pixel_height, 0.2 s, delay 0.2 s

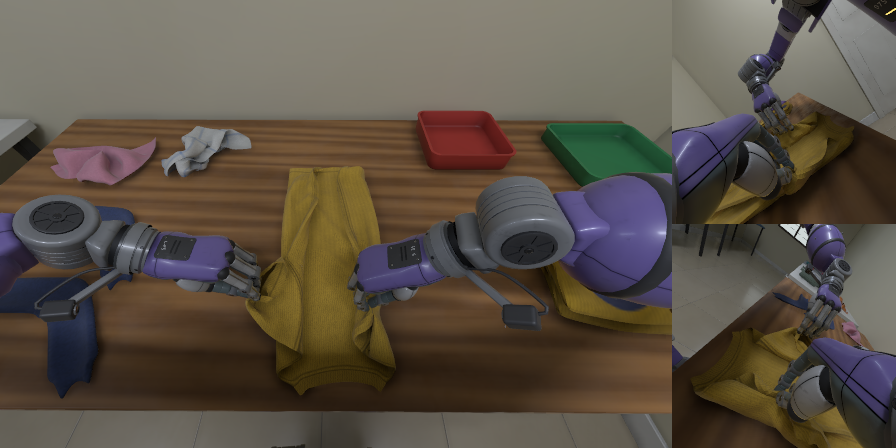R 59 385 153, -7 100 1, -99 -7 8, 0, tips 17 50 120, 22 60 126, 4 53 124, -13 50 122. L -138 378 167, 42 91 1, -91 42 0, 0, tips 17 -50 120, 23 -61 127, 5 -51 123, -13 -49 122. Base. Head 0 52. Camera 436, 0 78 62, 100 0 0

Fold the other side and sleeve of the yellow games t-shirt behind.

R366300056500495500500t504530480i497471486m502489495r500501500 L245291057t504471481i497530485m500509495r500500500 B500500500 E500500
